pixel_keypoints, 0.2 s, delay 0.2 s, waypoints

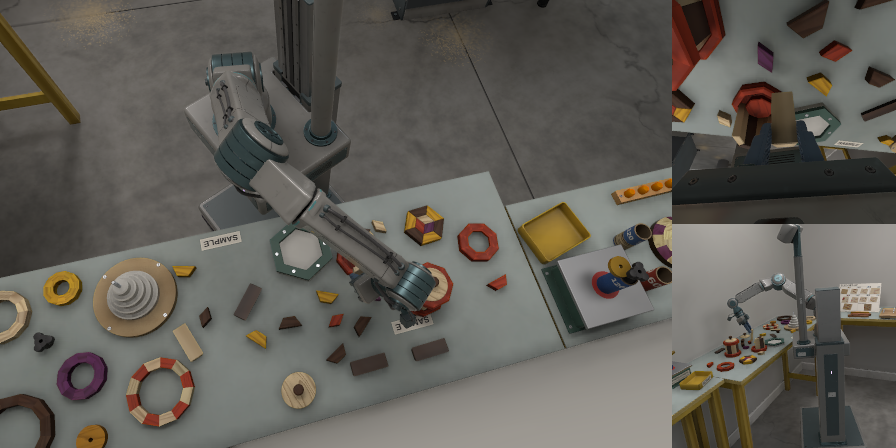R 58 109 1005, -32 0 95, -81 52 -28, 31. Base. Camera 1097, 6 -36 -93

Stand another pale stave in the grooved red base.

R567567540545544530533558534 B501500500
